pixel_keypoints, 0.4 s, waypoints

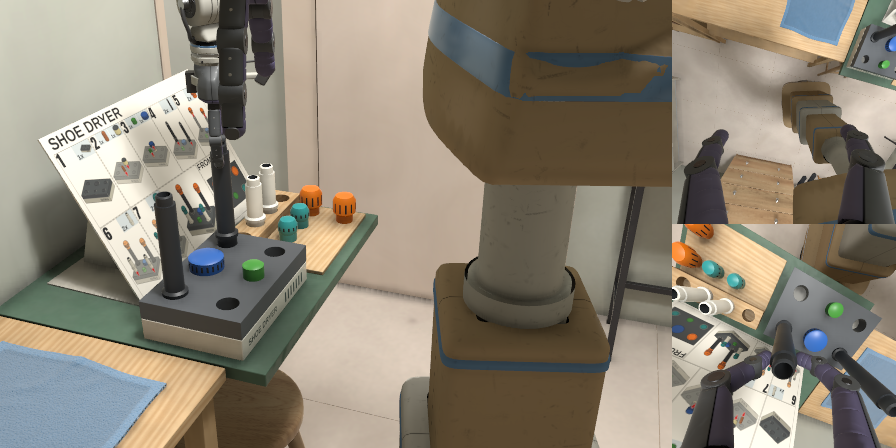R -182 -109 1184, 1 89 45, 8 45 -89, 23, tips 0 -21 145, 0 19 146. L -64 -103 566, 1 89 45, 6 -45 89, 126, tips 0 75 146, 0 -74 147. Base. Camera 666, -1 -89 -45

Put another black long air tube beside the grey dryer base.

R378298506385404501384414512t500520492i500470486 L404093501 B500500500
